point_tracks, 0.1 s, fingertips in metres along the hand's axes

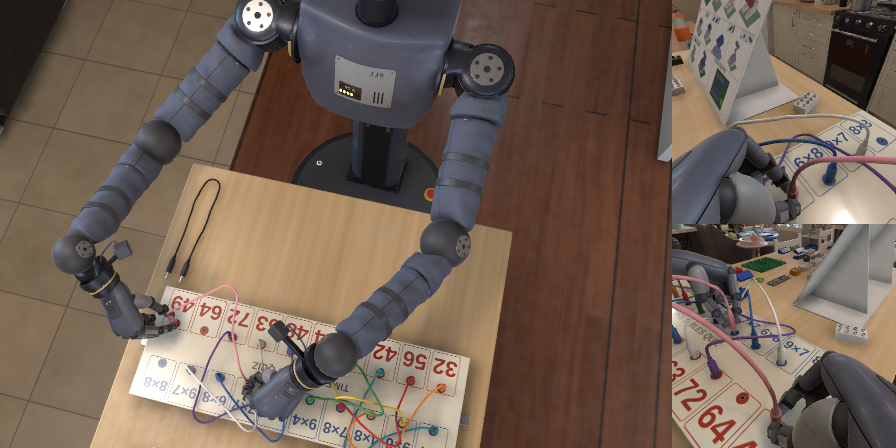R -323 186 1250, 58 22 79, 14 92 -36, 0, tips 15 36 125, 16 58 126, 7 44 64, -10 43 57, -22 41 52. L -159 299 1201, -49 4 87, 50 -80 32, 0, tips 14 -36 125, 16 -56 126, 7 -45 63, -10 -43 56, -22 -42 51. Base. Camera 1291, -1 -37 -93
0: (115.5, 312.8, 1.156)
1: (167.7, 314.3, 1.254)
2: (168.2, 324.4, 1.247)
3 thumb: (0.015, 0.036, 0.125)
4 index: (0.016, 0.058, 0.126)
5 middle: (0.007, 0.044, 0.064)
6 ring: (-0.010, 0.043, 0.057)
7 little: (-0.022, 0.041, 0.052)
10: (276.4, 396.7, 1.096)
11: (252.5, 379.2, 1.204)
12: (246.7, 388.7, 1.197)
13 thumb: (0.014, -0.036, 0.125)
14 index: (0.016, -0.056, 0.126)
15 middle: (0.007, -0.045, 0.063)
16 ring: (-0.010, -0.043, 0.056)
17 little: (-0.022, -0.042, 0.051)
base: (0.000, 0.000, 0.000)

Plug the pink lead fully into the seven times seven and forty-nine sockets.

0: (116.0, 313.7, 1.158)
1: (168.1, 315.0, 1.257)
2: (168.6, 325.1, 1.249)
3 thumb: (0.017, 0.052, 0.119)
4 index: (0.019, 0.042, 0.121)
5 middle: (0.007, 0.044, 0.063)
6 ring: (-0.010, 0.042, 0.057)
7 little: (-0.022, 0.042, 0.051)
10: (276.7, 397.2, 1.100)
11: (252.7, 379.6, 1.207)
12: (246.9, 389.1, 1.201)
13 thumb: (0.017, -0.056, 0.118)
14 index: (0.019, -0.037, 0.118)
15 middle: (0.006, -0.045, 0.063)
17 little: (-0.021, -0.041, 0.052)
